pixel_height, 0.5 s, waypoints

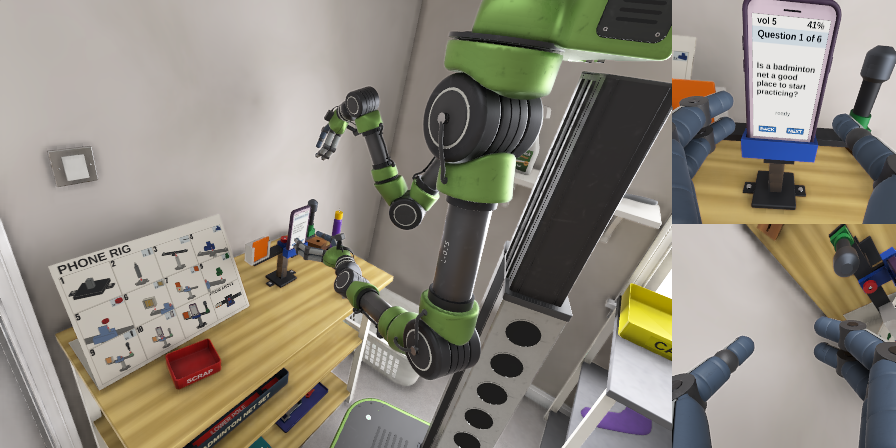R -8 335 1148, -40 90 17, 18 26 -95, 49, tips 0 -33 146, 12 32 147, -12 32 146. L -10 561 935, -77 -5 63, 63 0 77, 80, tips 0 49 145, 12 -48 146, -12 -48 146. Base. Camera 776, 6 47 88, 99 -13 0

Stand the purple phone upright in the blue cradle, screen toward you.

R320148441500500500501t500500499i500499500m500500500 L319245213500500500501t500500500i500500500m500500500 B500500500
